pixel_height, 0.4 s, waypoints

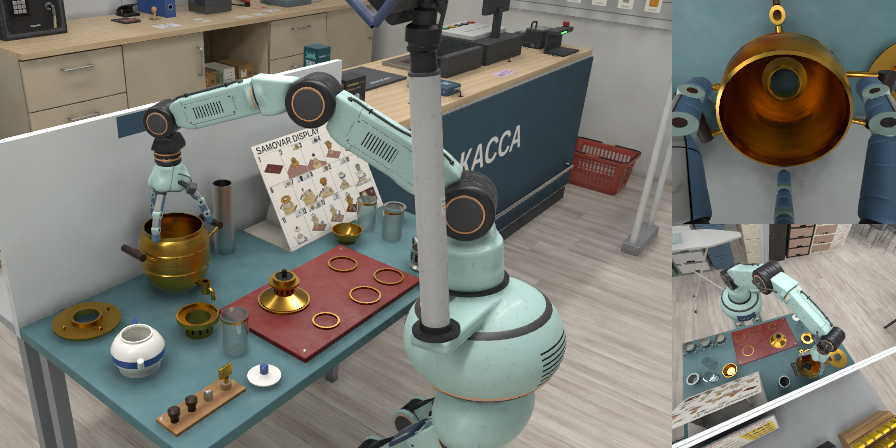R -359 718 1440, 0 100 1, -97 0 -25, 142, tips 0 -82 147, 71 41 147, -71 41 147. Base. Camera 879, 2 44 90, 100 -3 0

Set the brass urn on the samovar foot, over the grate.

R173226147499501499500t500503500i498499500m502499500 B500500500
